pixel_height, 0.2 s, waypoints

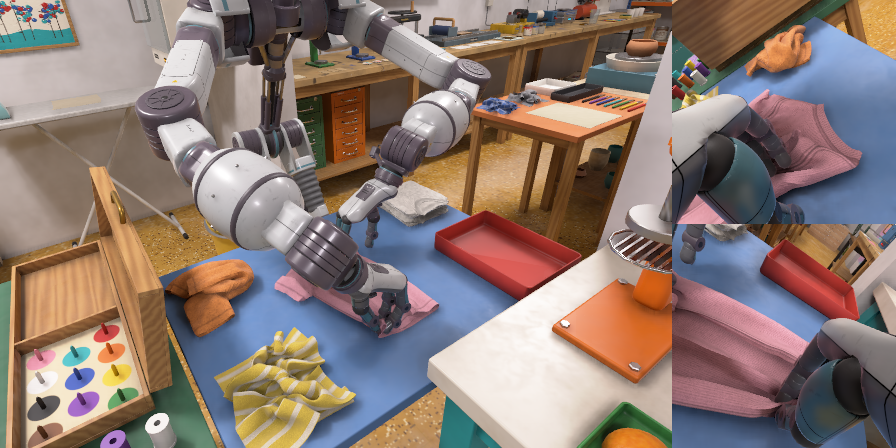R 54 565 575, 1 100 1, 86 -1 52, 0, tips 18 52 150, 26 69 154, 6 66 153. L 28 555 820, 0 100 1, 81 0 58, 44, tips 21 -26 153, 30 -91 154, 6 -91 155. Base. Camera 585, -2 51 86, 100 5 0

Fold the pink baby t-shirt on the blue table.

R377323016500500500500t507528487i503477490m501493496 L352247030500499500499t500500500i500500500m500500500 B500500500
